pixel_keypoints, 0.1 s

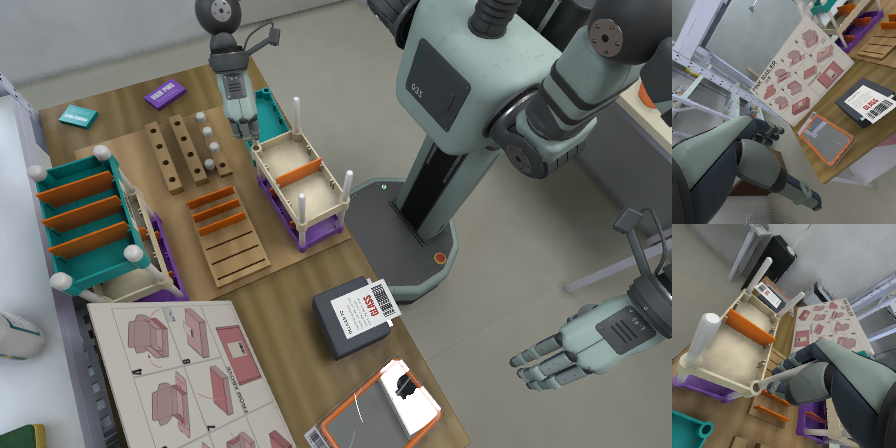R -159 -177 716, -4 42 91, 21 89 -40, 4, tips 13 30 105, 18 49 106, 4 45 105, -10 41 102. L 261 146 463, -8 43 90, 84 -46 29, 81, tips 13 10 103, 18 -89 104, 3 -89 105, -11 -90 102. Base. Camera 1576, 8 -44 -90

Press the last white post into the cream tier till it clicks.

R404289500415355498417366501t502513496i499491497m499499499r500500500 L783647500 B500500500
